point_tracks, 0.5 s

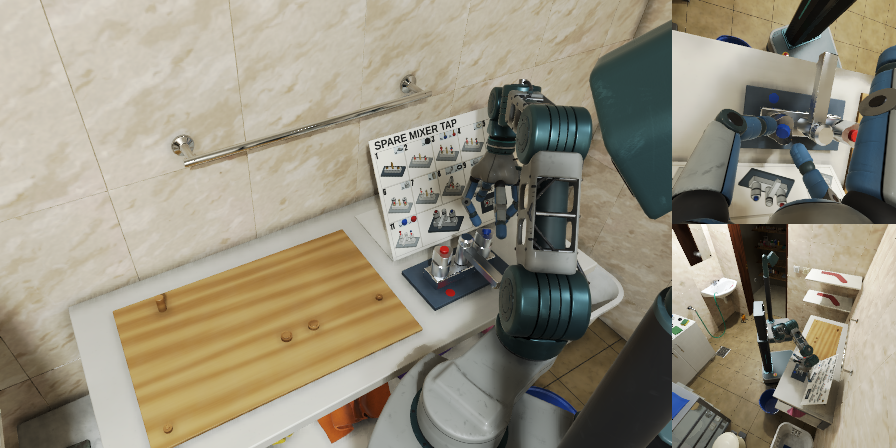R 350 -9 1179, -5 93 35, -100 -8 6, 30, tips 0 -25 158, 124 0 138, 0 24 158, -124 0 138. Base. Camera 916, 2 -74 -67
0: (496.2, 168.1, 1.137)
1: (498.8, 219.9, 1.178)
2: (476.6, 218.2, 1.181)
3: (0.000, -0.025, 0.158)
4: (0.124, 0.000, 0.138)
5: (0.000, 0.024, 0.158)
6: (-0.124, 0.000, 0.138)
base: (0.000, 0.000, 0.000)

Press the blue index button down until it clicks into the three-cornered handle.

0: (493.8, 174.2, 1.148)
1: (497.2, 226.0, 1.184)
2: (475.2, 224.5, 1.187)
4: (0.124, 0.000, 0.139)
